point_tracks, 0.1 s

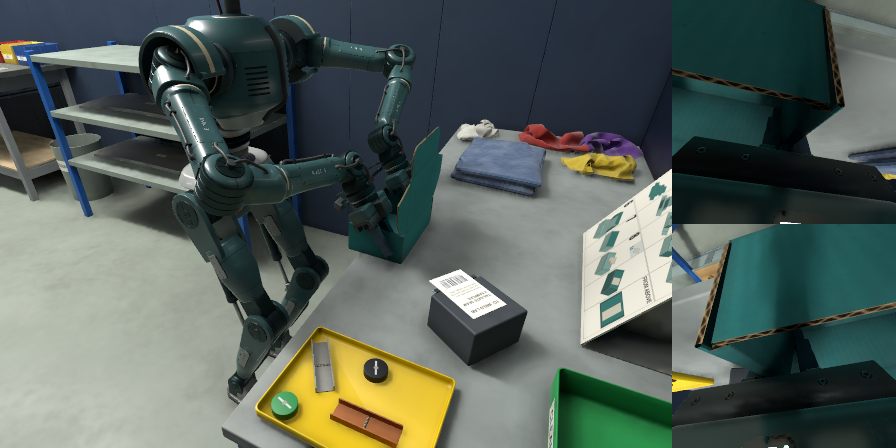R 125 53 917, 48 85 20, 48 -45 75, 28. L 222 -41 1067, 49 85 20, 48 -45 75, 9. Base. Camera 1341, 0 -86 -50
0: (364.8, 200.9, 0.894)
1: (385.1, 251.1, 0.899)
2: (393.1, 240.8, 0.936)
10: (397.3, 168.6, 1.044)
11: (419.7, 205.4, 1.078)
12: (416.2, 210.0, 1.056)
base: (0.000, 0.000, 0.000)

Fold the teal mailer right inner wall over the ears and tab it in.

0: (364.8, 201.2, 0.893)
1: (385.8, 250.6, 0.900)
2: (392.3, 242.7, 0.929)
10: (397.6, 168.4, 1.045)
11: (419.5, 205.7, 1.077)
12: (417.1, 208.9, 1.062)
